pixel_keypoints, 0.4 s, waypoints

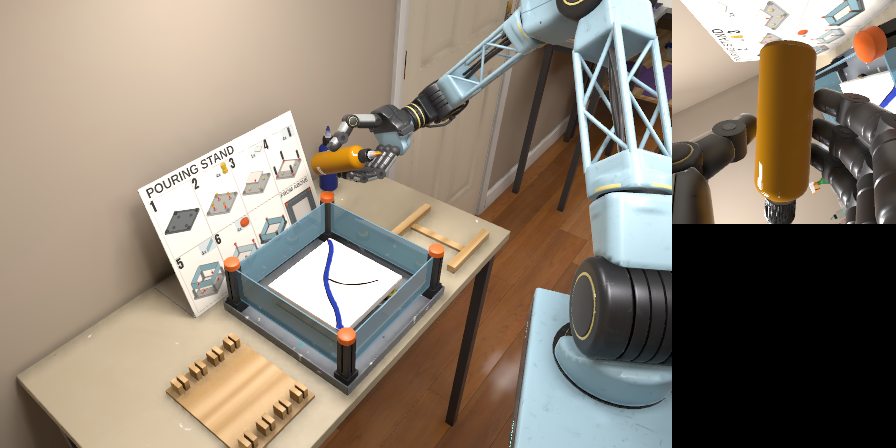R 17 -143 1228, -81 52 -27, 42 84 35, 45, tips 0 -35 176, 30 34 178, 0 34 178, -30 31 178. Base. Camera 897, 0 -78 -62

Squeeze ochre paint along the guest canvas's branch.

R535393457496425430496449447t500506499i500495499m500495499r500498500 B501500500
